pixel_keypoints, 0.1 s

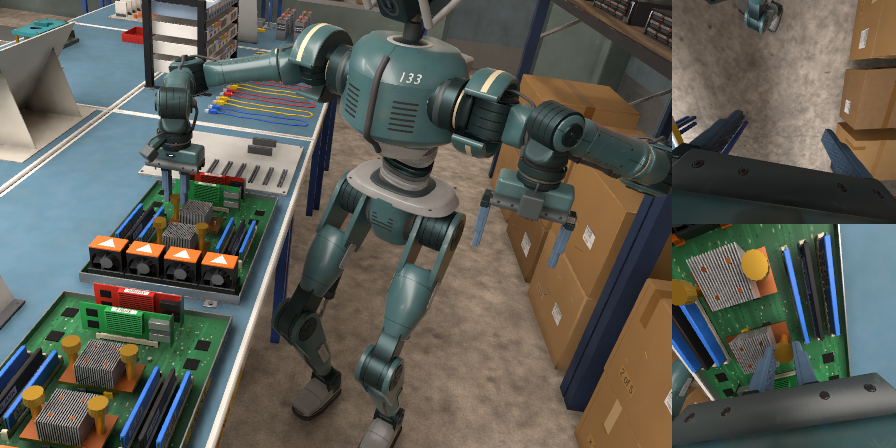R -342 -59 1224, -12 85 51, -98 -18 6, 24. L 288 39 919, -12 85 51, 93 27 -24, 110. Base. Camera 679, 12 -86 -50

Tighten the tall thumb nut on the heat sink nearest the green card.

R339381500343460497337455503 L699436500
